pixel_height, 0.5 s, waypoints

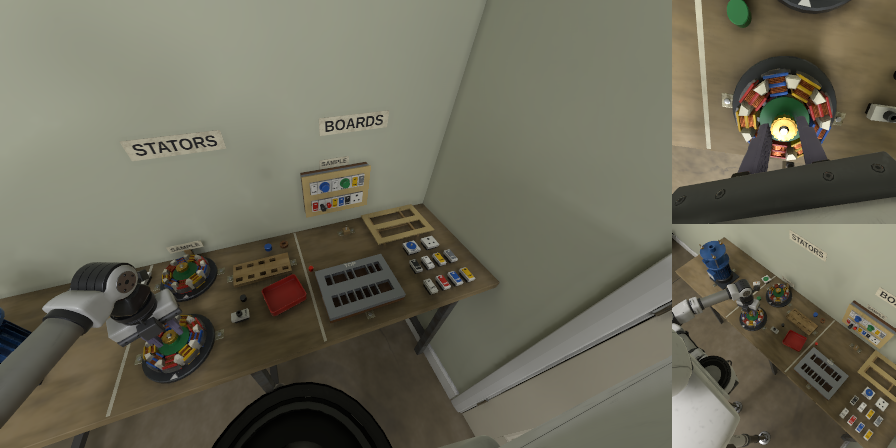R -397 572 229, -1 100 0, 75 1 66, 33. Base. Camera 643, 0 68 73, 100 0 0

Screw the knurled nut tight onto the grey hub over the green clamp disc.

R167334070500520500467
